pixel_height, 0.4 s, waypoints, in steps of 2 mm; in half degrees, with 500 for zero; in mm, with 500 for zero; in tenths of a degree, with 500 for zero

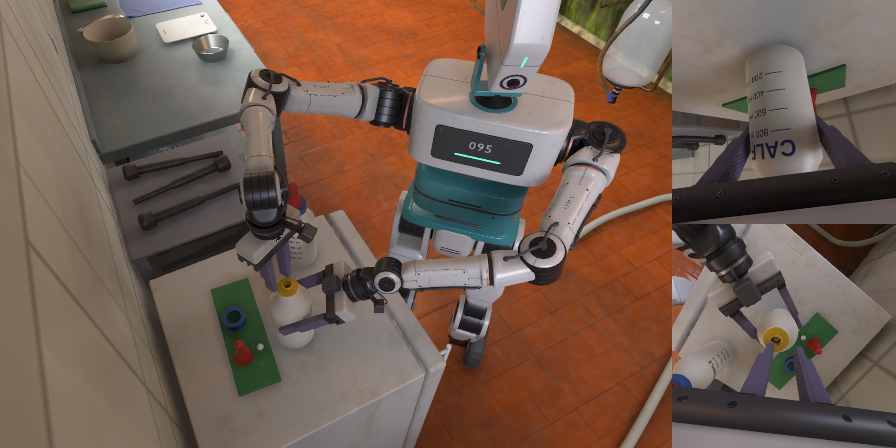R -128 840 554, 1 100 0, -58 0 -81, 32. L -124 985 562, -87 50 -3, 3 0 -100, 91. Base. Camera 1942, -1 77 64, 100 1 0

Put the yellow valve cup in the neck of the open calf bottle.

R257285551500465500500 L286297481500500500491 B501500500
